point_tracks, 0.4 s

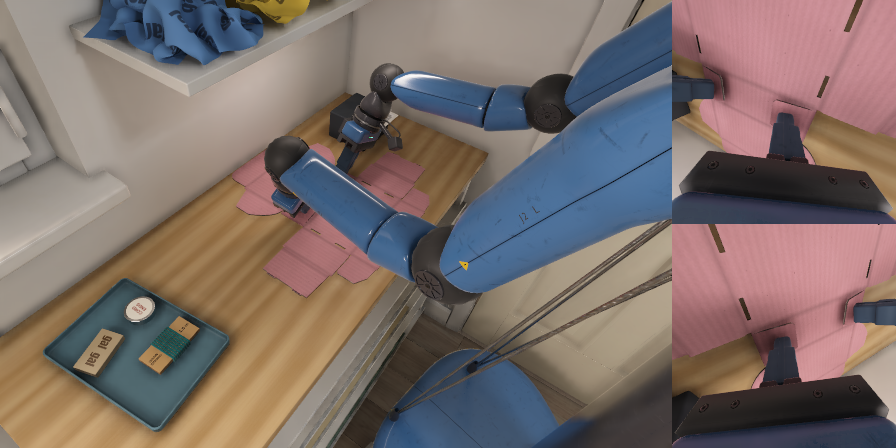R 11 -122 998, -43 76 49, -50 25 -83, 0. L -72 -39 914, 3 30 95, -55 80 -23, 0. Base. Camera 674, 6 -68 -73
0: (363.8, 125.2, 0.939)
1: (341.9, 169.6, 1.006)
2: (337.6, 170.9, 0.989)
10: (294.3, 182.8, 0.800)
11: (298.5, 208.5, 0.912)
12: (303.8, 201.0, 0.916)
base: (0.000, 0.000, 0.000)

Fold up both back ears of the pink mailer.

0: (363.9, 125.3, 0.939)
1: (342.0, 169.8, 1.006)
2: (337.6, 171.1, 0.989)
10: (294.4, 182.9, 0.800)
11: (298.6, 208.7, 0.912)
12: (303.9, 201.2, 0.917)
